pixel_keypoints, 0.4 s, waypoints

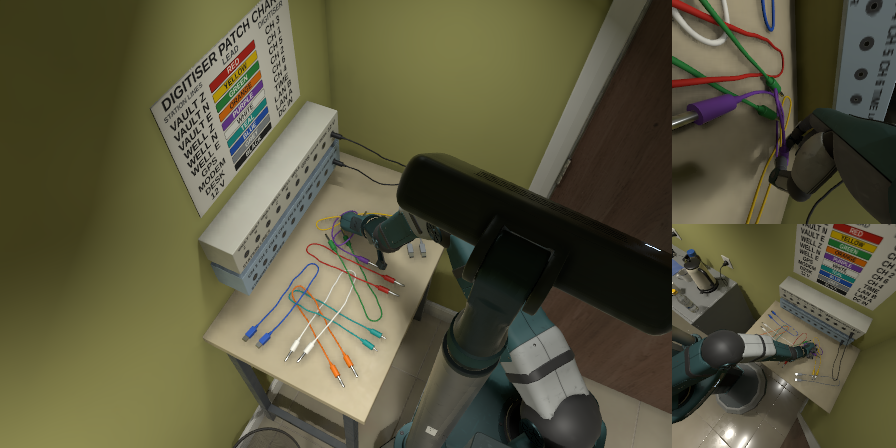R 70 -7 1377, 27 -11 96, -94 -26 23, 3, tips 18 34 106, 18 58 108, 7 45 63. Base. Camera 2004, -4 -57 -82

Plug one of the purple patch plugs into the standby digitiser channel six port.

R513502500526495501521494499t502517491i503484490m500500500 B500500500
